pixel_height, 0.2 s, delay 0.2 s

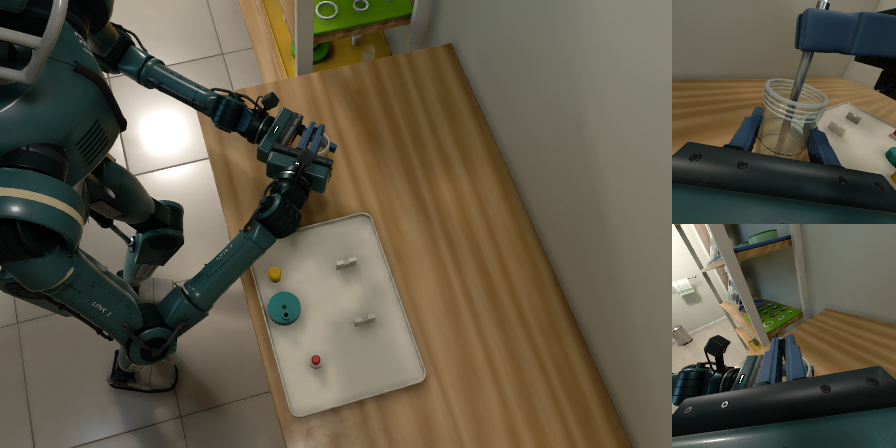R 15 1223 776, 29 17 94, 95 1 -30, 7. L 32 1315 769, 90 9 -43, -43 0 -90, 53. Base. Camera 1404, 4 90 43, 100 -4 0

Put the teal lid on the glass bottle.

R315130180500500500519 L322158089500500500490 B500500500
